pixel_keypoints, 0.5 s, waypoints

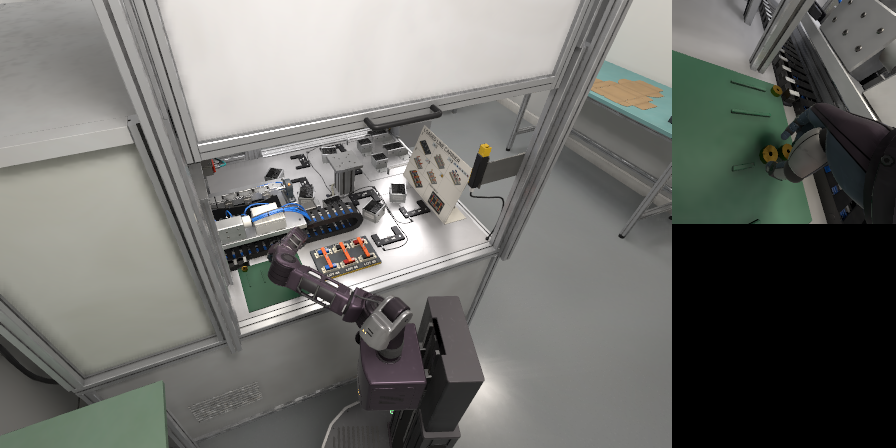R -244 163 1575, 0 72 69, -95 -21 23, 22, tips 13 15 104, 12 64 105, 5 37 62, -8 33 56, -18 33 50. Base. Camera 1252, 0 -72 -69

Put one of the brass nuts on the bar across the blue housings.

R439534512447565511437561511t500500500i500500500m500500500r500500499l499500499 B500500500
